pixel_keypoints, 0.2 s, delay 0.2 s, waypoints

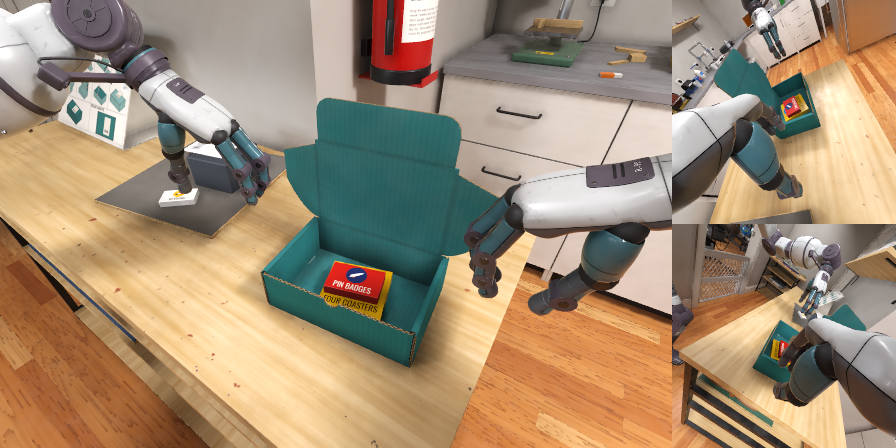R 188 67 365, -9 74 67, -87 -38 30, 30, tips 21 33 153, 30 83 154, 6 83 154. L -185 -57 548, 4 78 62, -97 -13 22, 99, tips 21 2 153, 30 -117 155, 5 -118 154. Base. Camera 441, -3 -79 -62

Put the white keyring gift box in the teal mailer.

R742459502701609503656581499t500500500i500501500m500499500 L322304638316403610376409631t500500500i500500500m500500500 B500500500
